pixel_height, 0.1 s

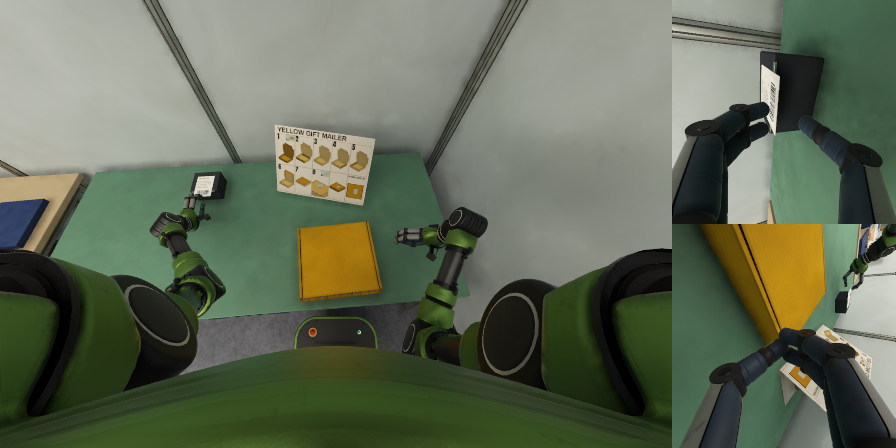R 229 740 329, -80 57 18, -56 -82 13, 0, tips 0 -4 144, 12 4 146, -12 5 146. L -592 817 540, -8 32 95, 3 95 -31, 30, tips 0 24 145, 12 -23 146, -12 -23 146. Base. Head 0 62. Camera 893, 0 88 47, 100 0 0

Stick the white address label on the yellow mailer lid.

R398239152t500500499i500499500m500500500 L199200074501499500501t500500500i500500500m500500500 B500500500
